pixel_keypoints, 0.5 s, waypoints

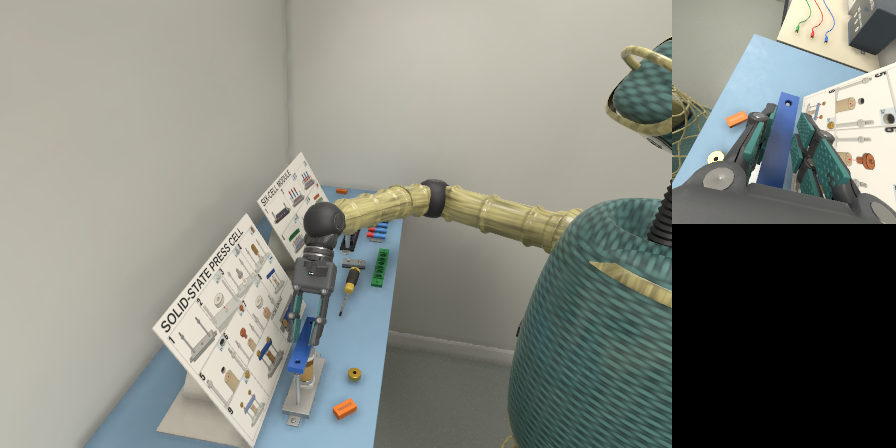R -62 218 831, -16 96 -23, -98 -13 15, 29. Base. Camera 737, 3 -88 -47

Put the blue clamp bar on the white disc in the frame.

R478581507478672507458667506 B500500500
